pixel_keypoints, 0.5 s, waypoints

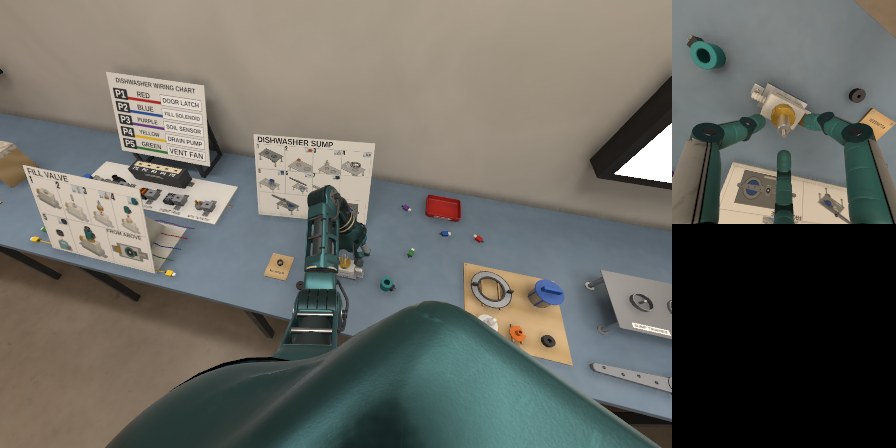R 29 93 843, -5 57 82, -96 -24 11, 52, tips 0 -34 152, 30 17 152, -29 17 152. Base. Head -49 54. Camera 1678, 0 -58 -81

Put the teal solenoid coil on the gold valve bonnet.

R534518474542551481515548472t500501500i500500500m500500500 B500500500 E503499
